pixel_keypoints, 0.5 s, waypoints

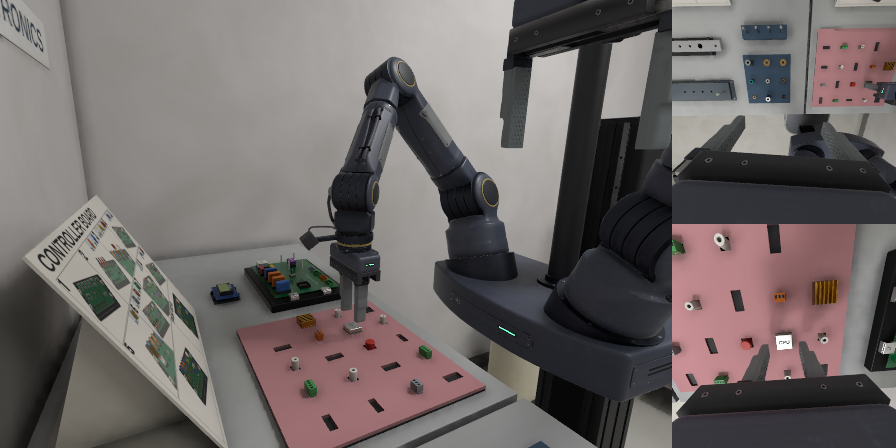R 32 162 677, -1 98 22, -44 -20 87, 42. L 198 -76 300, 0 98 21, -35 -20 91, 110. Base. Camera 347, 1 -98 -21

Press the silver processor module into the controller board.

R517538505524638504508618504 L753134504670368502822360503 B500500500
